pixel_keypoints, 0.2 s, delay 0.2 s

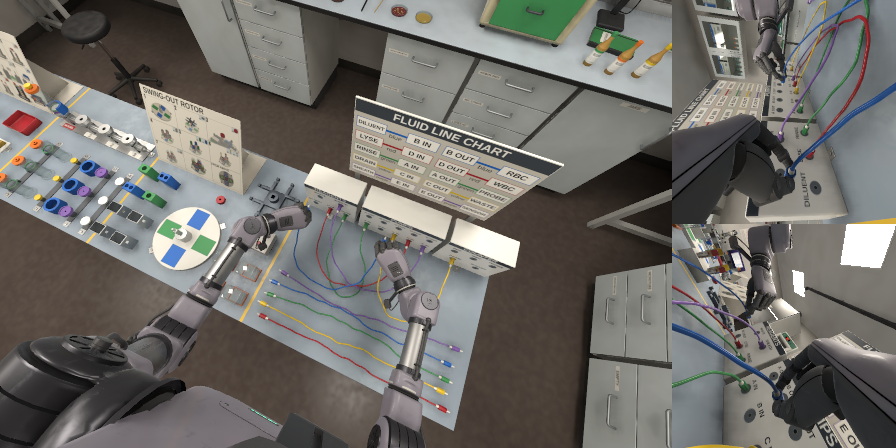R 158 70 842, 6 -54 84, -62 -68 -39, 1, tips 14 35 124, 21 59 125, 5 45 63, -12 43 56, -28 40 51. L -106 -42 885, 29 -43 85, -96 -8 28, 1, tips 12 -35 124, 21 -57 126, 5 -45 63, -12 -43 56, -28 -40 51. Base. Camera 925, 0 -36 -93

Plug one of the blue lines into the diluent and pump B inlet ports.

R544558575541526564539523569t505522491i498479490m500500500r500499500l500499501 L460503567472481559474482563t505475491i498524489m500500500r500500500l500500500 B500500500
